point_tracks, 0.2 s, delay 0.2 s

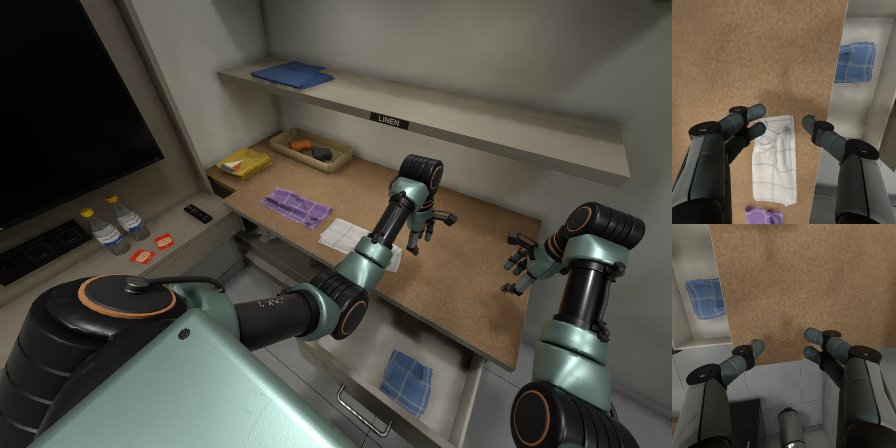R 425 131 617, -6 53 84, 59 -67 46, 44, tips 0 -31 145, 12 30 146, -12 30 147. L 230 53 697, 22 68 70, -55 68 -49, 40, tips 0 29 145, 12 -28 146, -12 -28 147. Base. Head 35 45. Camera 1505, 0 -71 -71
0: (547.4, 256.0, 0.516)
1: (506.0, 287.0, 0.603)
2: (513.0, 267.0, 0.632)
3: (0.000, -0.031, 0.145)
4: (0.012, 0.030, 0.146)
5: (-0.012, 0.030, 0.147)
10: (419.0, 211.1, 0.613)
11: (414.2, 250.0, 0.683)
12: (422.6, 234.4, 0.712)
13: (0.000, 0.029, 0.145)
14: (0.012, -0.028, 0.146)
15: (-0.012, -0.028, 0.147)
base: (0.000, 0.000, 0.000)
head: (0.609, 0.785)

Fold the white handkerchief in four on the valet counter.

0: (548.3, 256.5, 0.516)
1: (506.7, 287.4, 0.602)
2: (513.7, 267.4, 0.632)
3: (0.000, -0.030, 0.145)
5: (-0.012, 0.029, 0.147)
10: (419.8, 211.2, 0.612)
11: (414.9, 250.2, 0.682)
12: (423.3, 234.7, 0.711)
base: (-0.003, 0.032, 0.000)
head: (0.608, 0.786)
